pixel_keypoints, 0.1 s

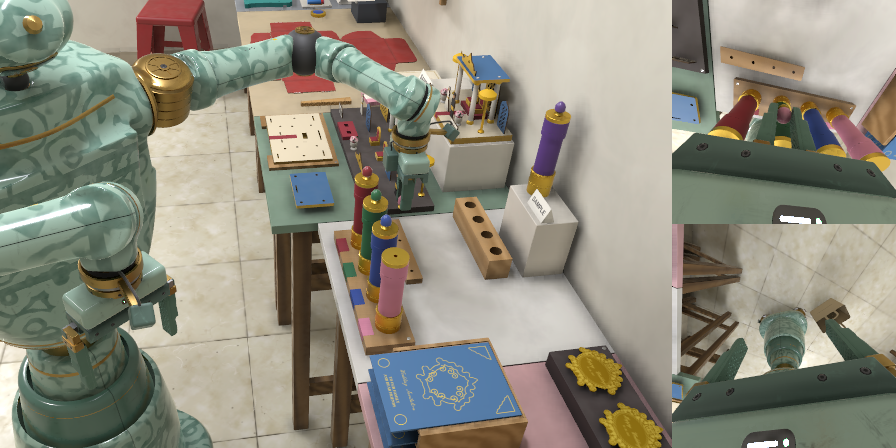R -259 159 849, -4 79 61, -66 44 -61, 110. L 131 -47 1299, -3 79 61, 17 60 -78, 19. Base. Camera 941, 4 -79 -61

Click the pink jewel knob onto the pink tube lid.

R279582500336646500250731500 L572376454568467459564453454
